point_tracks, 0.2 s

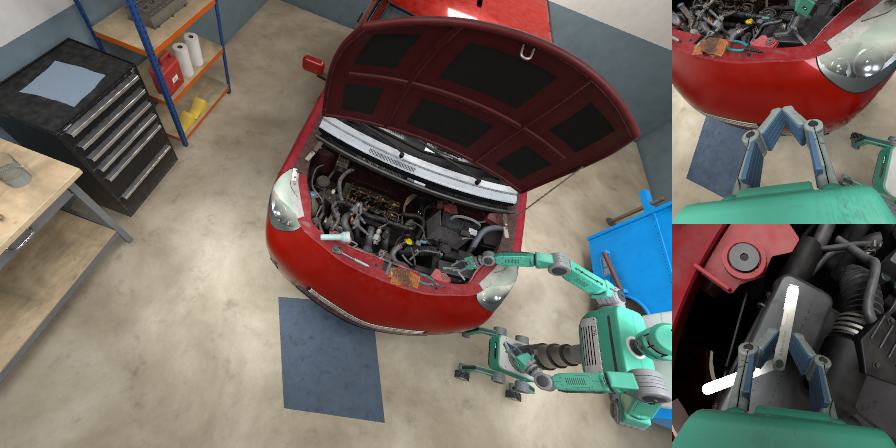R 765 283 1868, -72 35 60, -7 -89 45, 15. L 884 624 1496, -34 -46 82, 94 -17 29, 0. Base. Camera 1633, 19 -45 -87
0: (471.5, 261.7, 1.796)
1: (453.6, 269.3, 1.860)
2: (452.3, 264.2, 1.876)
10: (525.7, 363.0, 1.398)
11: (506.8, 342.6, 1.499)
12: (503.8, 343.7, 1.493)
base: (0.000, 0.000, 0.000)

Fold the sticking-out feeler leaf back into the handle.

0: (475.1, 259.9, 1.764)
1: (456.5, 266.5, 1.832)
2: (455.7, 263.5, 1.841)
10: (525.8, 363.0, 1.397)
11: (506.9, 342.6, 1.499)
12: (504.0, 343.8, 1.493)
